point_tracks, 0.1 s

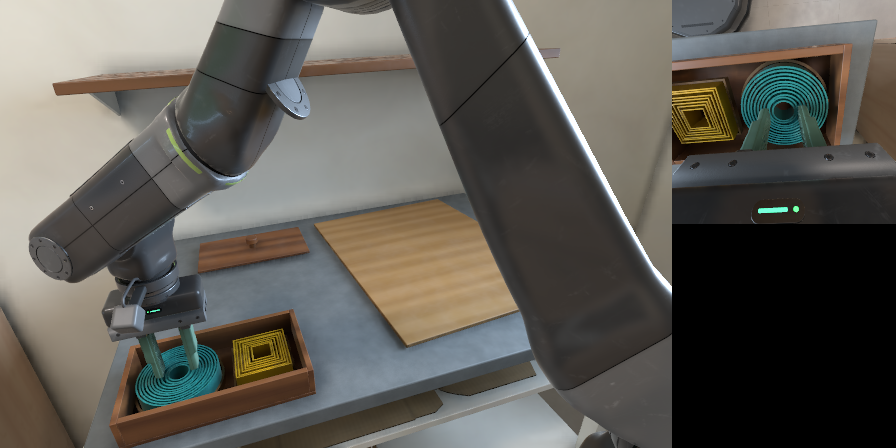R -221 191 523, 5 90 43, -96 17 -24, 34. Base. Camera 437, -5 -90 -42
0: (152.4, 289.6, 0.471)
1: (195.3, 356.4, 0.529)
2: (154.2, 366.4, 0.516)
base: (0.000, 0.000, 0.000)

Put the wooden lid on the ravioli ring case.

0: (157.0, 273.3, 0.482)
1: (198.7, 340.3, 0.540)
2: (158.5, 350.1, 0.527)
